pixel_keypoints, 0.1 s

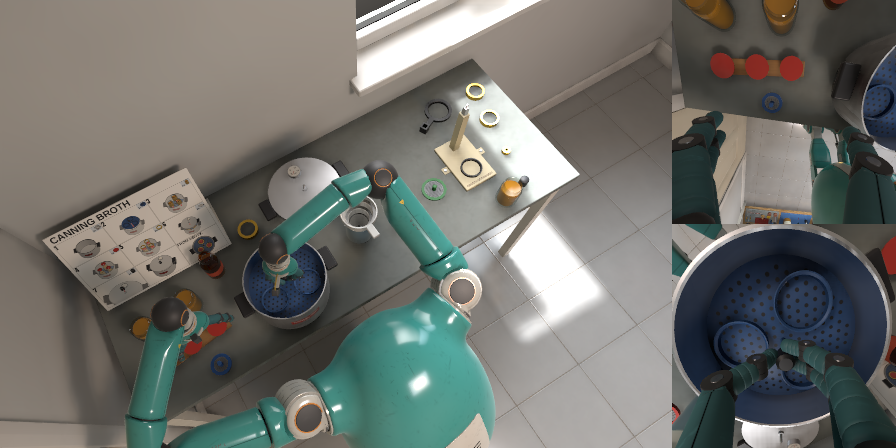R -143 149 1344, 1 39 92, -100 -3 2, 6, tips 0 -14 144, 12 5 145, -12 13 146. L -330 280 1214, 5 40 92, 81 -56 20, 126, tips 0 75 145, 12 -74 147, -12 -74 147. Base. Camera 1424, -5 -40 -92

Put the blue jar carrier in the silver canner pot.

R445563519452584517446583517t500519490i500492496m500478489 L352650500 B500500500
